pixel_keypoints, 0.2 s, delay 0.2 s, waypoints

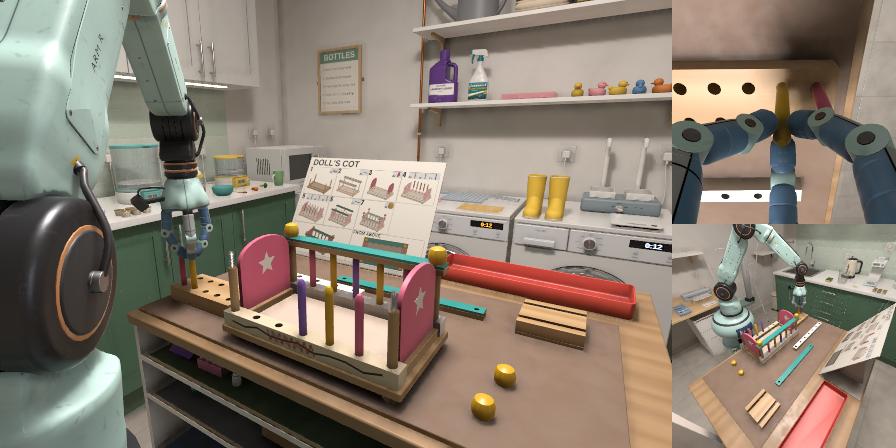R -291 55 774, 1 97 26, -44 -22 87, 9, tips 0 -14 146, 10 6 147, -11 6 146. Base. Camera 354, -1 -97 -24

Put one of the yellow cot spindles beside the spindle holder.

R349451502355543492354535508t500494500i507504500m495503500 B499500500
